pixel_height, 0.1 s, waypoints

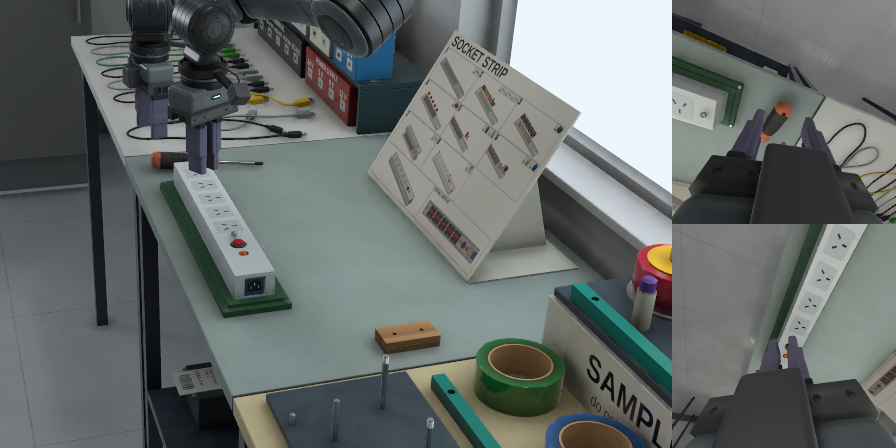R -163 621 1441, 0 100 0, 63 0 77, 14. L -292 699 1777, 0 100 0, -52 0 85, 54. Base. Camera 786, 2 44 90, 100 -5 0

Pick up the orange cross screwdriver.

R203161165501500500500 L179130072500539500500 B500500500
